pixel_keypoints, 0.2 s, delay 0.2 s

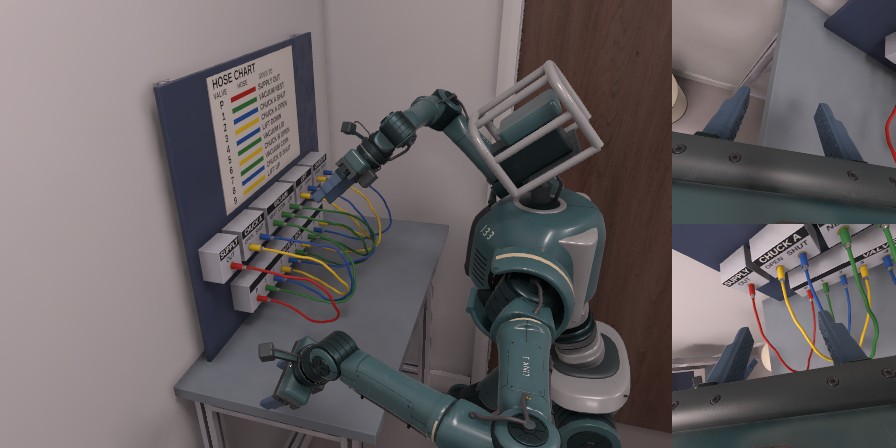R -23 -58 1155, -72 65 25, 31 -2 95, 70. L -111 297 999, -53 43 73, 31 -70 64, 70. Base. Camera 1618, -5 -89 -44

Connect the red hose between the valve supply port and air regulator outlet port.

R536394502489451506503451505 L474718490451711491433776489 B500500500
